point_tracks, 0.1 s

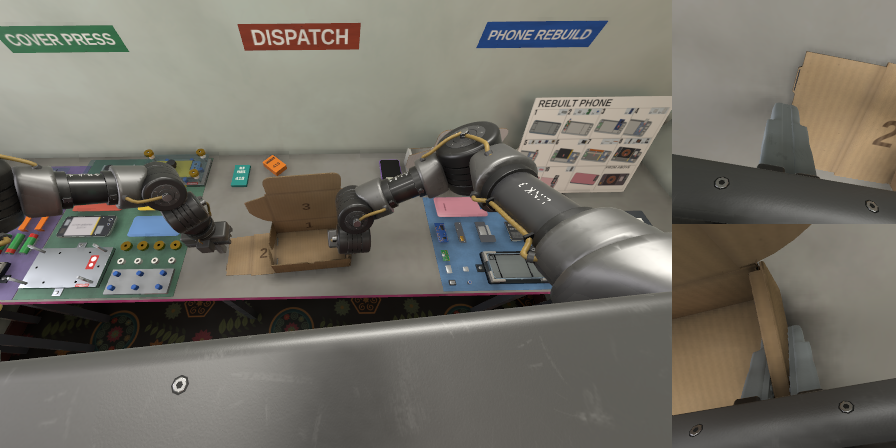R 30 40 797, -4 4 100, 100 -8 5, 9. L -335 73 760, 0 47 88, 100 -9 4, 0. Base. Head -6 60. Camera 732, 0 -50 -87
0: (348.3, 236.4, 0.677)
1: (339.9, 236.4, 0.796)
2: (349.4, 235.6, 0.797)
10: (202.4, 229.3, 0.654)
11: (224.4, 247.5, 0.761)
12: (217.4, 248.1, 0.760)
base: (0.000, 0.000, 0.000)
head: (-0.099, 1.050)

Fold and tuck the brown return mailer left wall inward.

0: (348.5, 238.8, 0.684)
1: (340.3, 236.7, 0.804)
2: (349.4, 236.0, 0.805)
10: (203.2, 231.5, 0.672)
11: (224.4, 250.0, 0.776)
12: (217.5, 250.6, 0.775)
